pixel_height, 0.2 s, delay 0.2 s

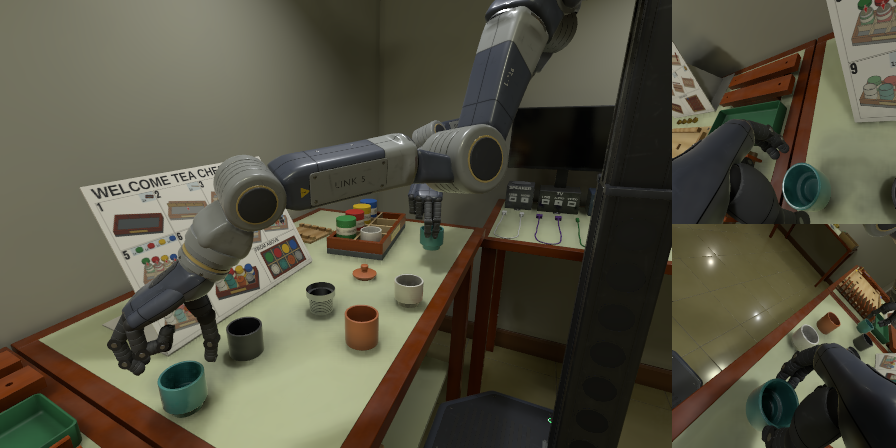R 223 275 818, 0 100 0, -26 0 -97, 48, tips 15 15 124, 24 79 126, 6 78 125, -10 40 58, -22 41 52. L -211 288 379, 0 100 0, 99 0 14, 69, tips 15 -5 124, 23 -88 126, 6 -89 126, -10 -40 66, -21 -39 60. Base. Camera 368, -1 30 95, 100 3 0

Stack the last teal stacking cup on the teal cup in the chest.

R404209136500478500485t502523496i499487498m500489497r499501499l500501499 L175355080500500500499t500500500i500500500m500500500r500500500l500500500 B500500500
